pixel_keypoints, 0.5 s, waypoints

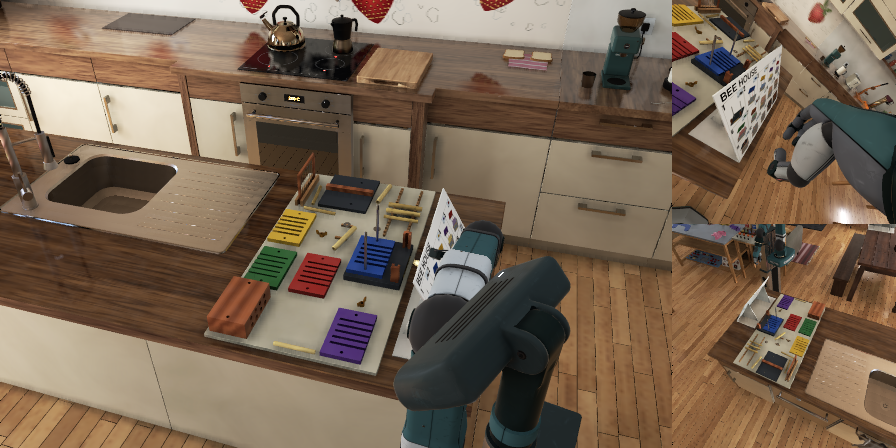R 294 138 1336, -2 82 57, 38 -52 76, 9, tips 18 30 106, 18 64 107, 7 44 74. Base. Camera 1227, -2 -81 -59

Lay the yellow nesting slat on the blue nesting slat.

R641527501631598503634588499t500501500i499500501m500501500 B580506587
